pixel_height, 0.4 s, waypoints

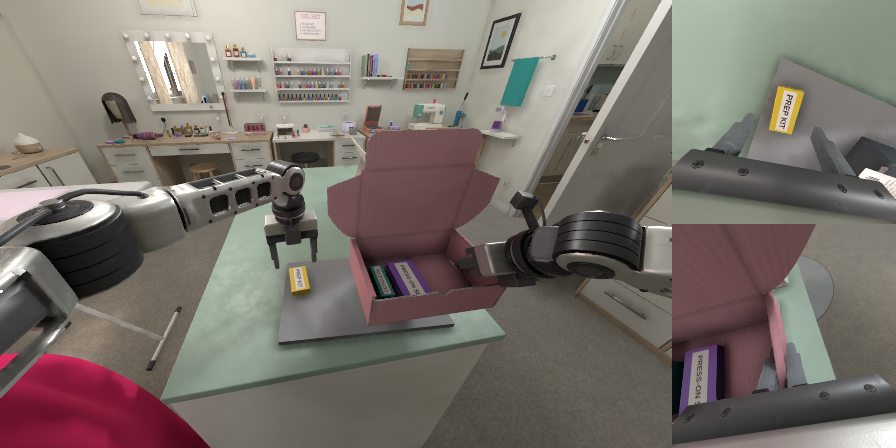R 267 307 340, -11 74 67, 99 0 15, 9. L -99 366 419, 0 100 -1, 97 0 25, 79. Base. Head -8 32. Camera 457, 0 53 85, 100 0 0

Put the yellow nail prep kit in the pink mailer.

R468262150500500501491 L297276030500500500500 B500500500
